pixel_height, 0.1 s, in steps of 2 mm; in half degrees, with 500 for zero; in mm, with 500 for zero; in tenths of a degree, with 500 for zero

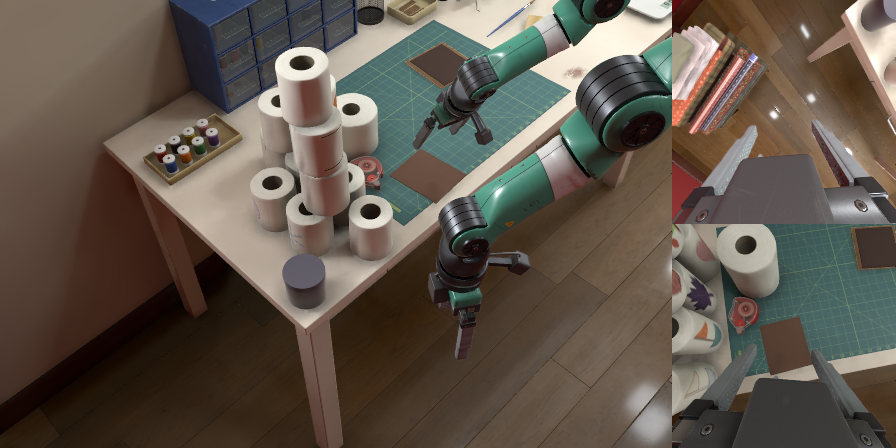R 155 1029 1093, -23 90 36, 88 3 47, 80. L 130 948 579, 0 100 0, -18 0 98, 80. Base. Camera 1923, -4 77 64, 100 5 0

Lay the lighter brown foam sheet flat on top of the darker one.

R435135447500500500500 L452326488500500500500 B474459560
